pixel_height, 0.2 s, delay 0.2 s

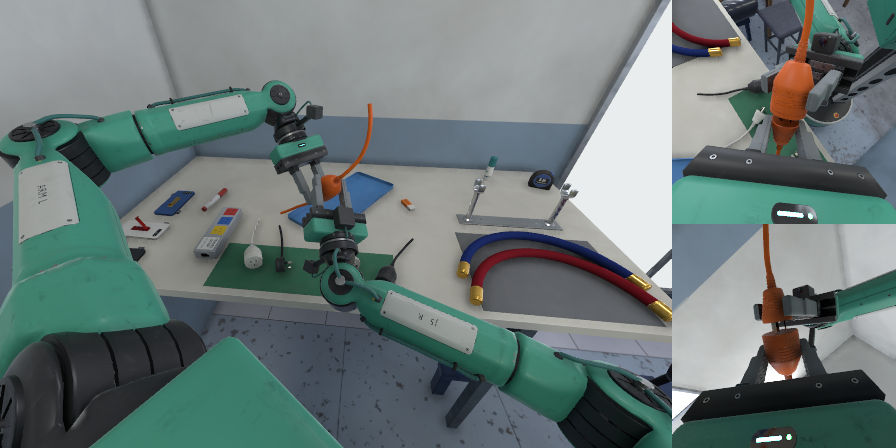R -13 274 479, -12 -43 89, -89 -36 -29, 45. L -39 316 505, 41 77 -48, -75 -1 -66, 34. Camera 537, 0 62 79, 100 0 0

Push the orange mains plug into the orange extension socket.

R328184263500500500490 L320191235500500500466
